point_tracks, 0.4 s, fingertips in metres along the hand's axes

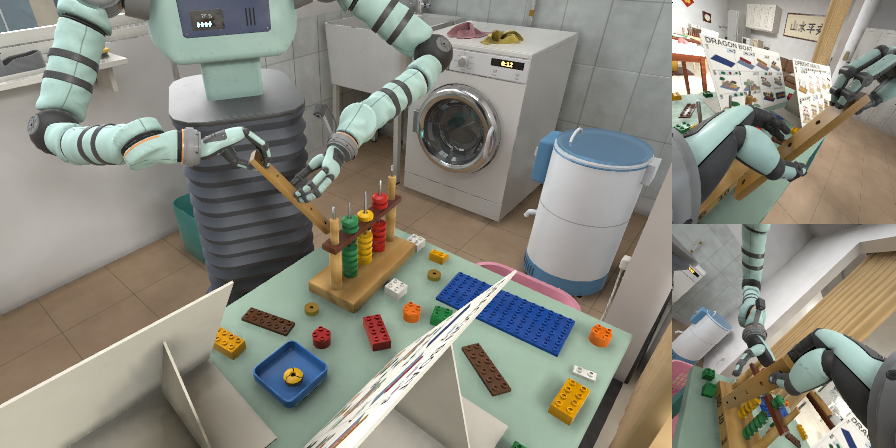R -138 -112 831, 63 52 57, 72 -68 -18, 5, tips 14 30 104, 13 49 105, 1 45 104. L -75 -70 880, -81 58 8, -28 -50 82, 44, tips 12 -11 105, 20 -68 105, 5 -67 106. Base. Camera 1320, -3 -83 -55
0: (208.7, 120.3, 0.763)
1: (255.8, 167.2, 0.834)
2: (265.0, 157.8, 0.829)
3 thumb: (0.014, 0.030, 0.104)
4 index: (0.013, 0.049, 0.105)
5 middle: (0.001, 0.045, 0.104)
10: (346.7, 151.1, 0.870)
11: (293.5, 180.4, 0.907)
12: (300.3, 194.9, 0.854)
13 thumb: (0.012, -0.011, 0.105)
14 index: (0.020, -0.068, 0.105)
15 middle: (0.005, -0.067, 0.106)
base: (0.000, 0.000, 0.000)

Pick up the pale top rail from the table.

0: (208.6, 120.2, 0.763)
1: (256.7, 166.2, 0.833)
2: (264.1, 158.6, 0.830)
3 thumb: (0.008, 0.055, 0.091)
4 index: (0.017, 0.032, 0.097)
5 middle: (0.004, 0.033, 0.096)
10: (350.8, 147.7, 0.870)
11: (297.4, 177.2, 0.906)
12: (304.4, 191.5, 0.853)
13 thumb: (0.012, -0.010, 0.105)
14 index: (0.019, -0.068, 0.105)
